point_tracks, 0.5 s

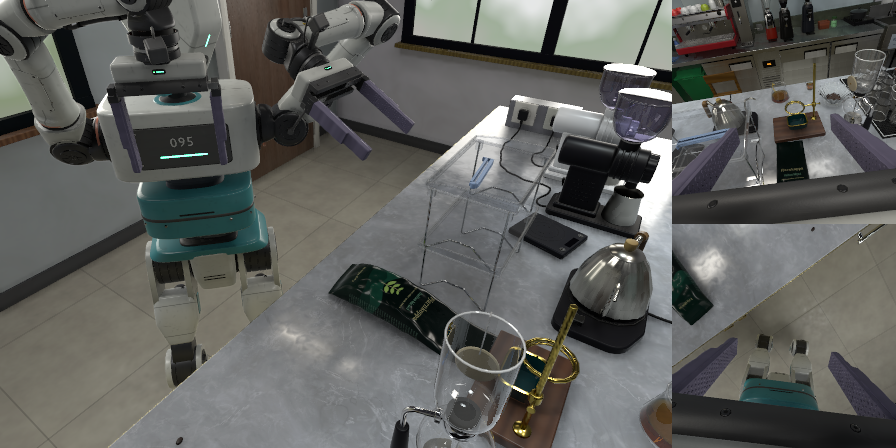R -261 -108 748, 0 83 56, -98 12 -18, 128. L 84 -148 752, 70 69 -17, -60 45 -66, 128. Camera 686, 0 -83 -56
0: (164.2, 87.5, 0.680)
1: (224.5, 154.7, 0.761)
2: (133.1, 162.9, 0.735)
10: (334.7, 90.2, 0.772)
11: (359.8, 150.4, 0.703)
12: (406.1, 122.8, 0.800)

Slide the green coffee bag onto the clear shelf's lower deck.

0: (170.3, 116.5, 0.706)
1: (228.0, 178.4, 0.787)
2: (139.8, 187.1, 0.761)
10: (334.6, 115.4, 0.798)
11: (358.8, 176.0, 0.729)
12: (403.8, 146.1, 0.826)
